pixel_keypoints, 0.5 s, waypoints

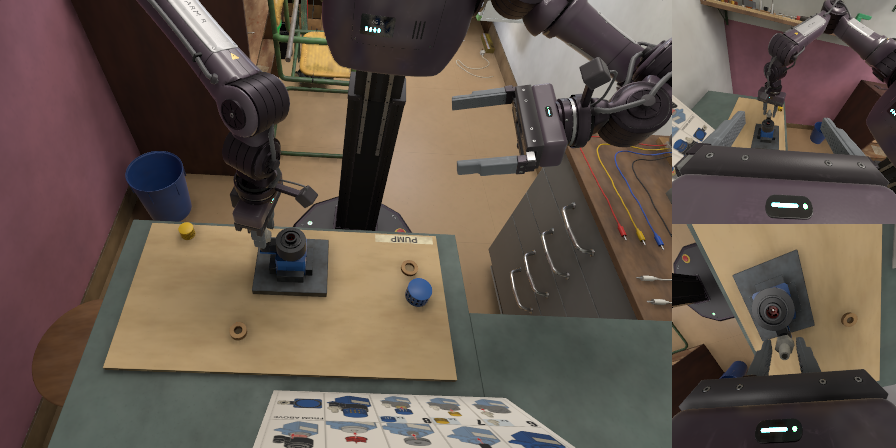R -134 16 774, -6 58 81, -25 78 -58, 34. L 180 -128 586, -97 5 25, 8 -86 50, 110. Base. Camera 783, 6 -58 -81

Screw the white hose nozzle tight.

R422449499424494497433528502 L718349500622315500628418500 B500500500
